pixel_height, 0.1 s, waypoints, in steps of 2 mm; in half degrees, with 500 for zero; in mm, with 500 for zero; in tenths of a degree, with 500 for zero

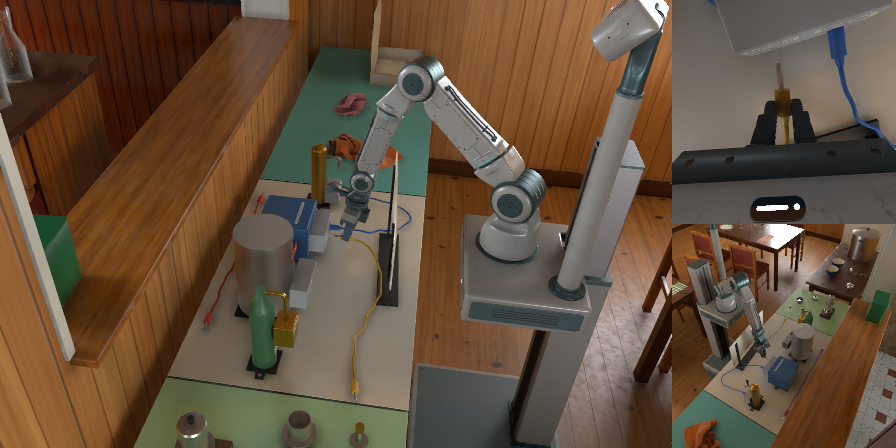R 67 1205 1565, -17 98 7, 33 -1 94, 17. Base. Camera 2045, 2 60 80, 100 -3 0

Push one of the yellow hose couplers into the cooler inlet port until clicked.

R345239410500481502484 B500500501
